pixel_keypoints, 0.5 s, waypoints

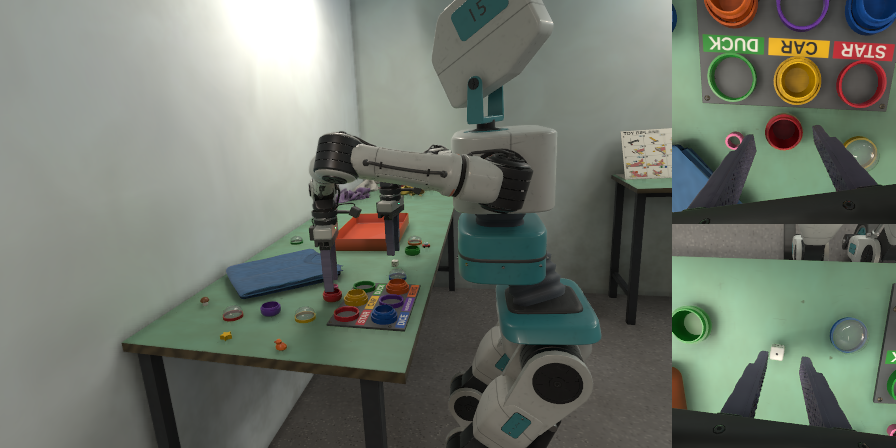R 186 82 1389, 8 97 23, -42 25 -87, 41. L -13 158 1180, 9 97 23, -13 24 -96, 74. Base. Camera 485, -9 -97 -24

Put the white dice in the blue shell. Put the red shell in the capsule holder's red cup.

R555485507560534507554543508 L490522500492595500497576500 B500500500
